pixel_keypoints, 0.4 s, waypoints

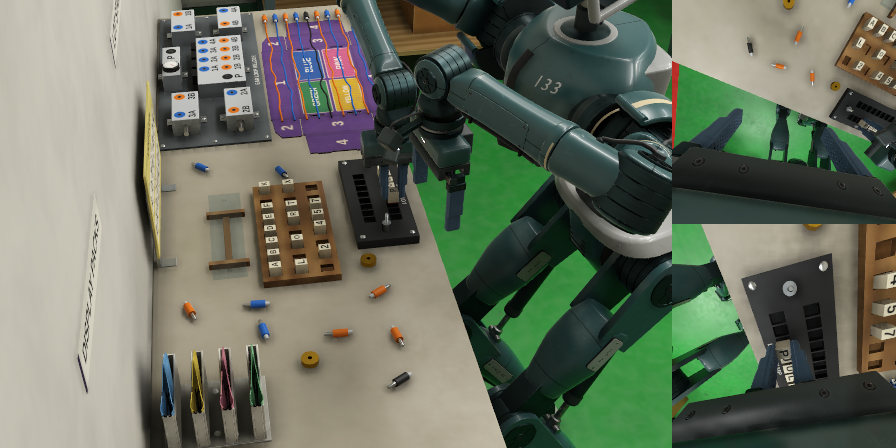R 103 -61 1731, 2 78 63, -99 9 -9, 19. L 146 -38 1398, 2 78 62, -31 -59 75, 110. Base. Camera 1083, -2 -78 -62

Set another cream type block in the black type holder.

R557369502561451501550452502 L602356500 B499500500
